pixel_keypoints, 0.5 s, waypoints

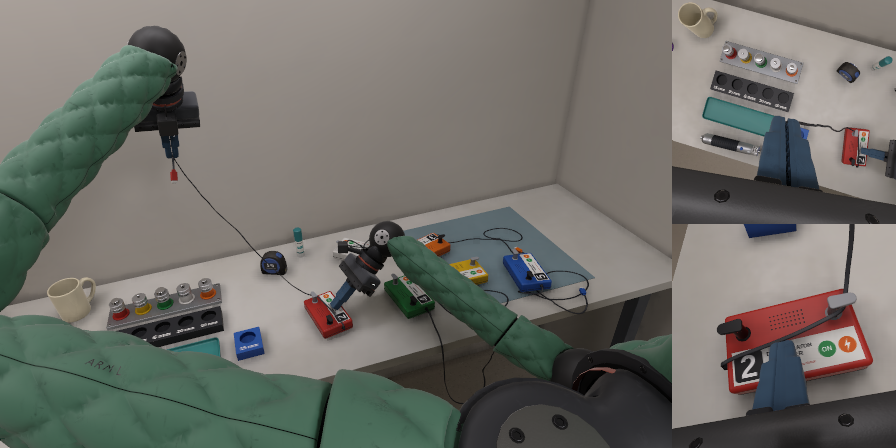R 1 200 1175, -60 79 16, -41 -47 78, 0. L -318 -142 905, -16 60 78, 94 -14 31, 1. Camera 845, -8 -84 -54

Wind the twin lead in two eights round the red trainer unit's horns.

R528566503501625503498618503 L384277447392359450383361452
